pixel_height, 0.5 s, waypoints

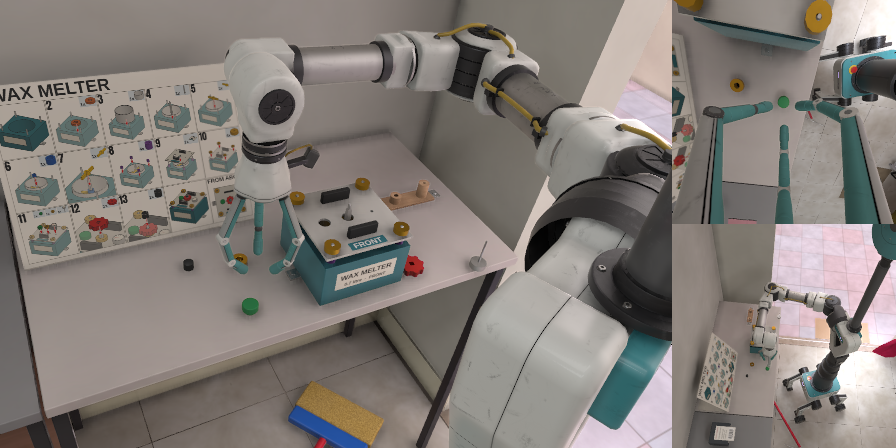R -40 640 662, 1 100 0, 12 0 -99, 39, tips 0 -26 199, 23 13 200, -22 13 199. Base. Camera 753, 8 64 77, 99 -13 0

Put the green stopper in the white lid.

R250303019500483501499t500500500i500500500m500500500 B500500500
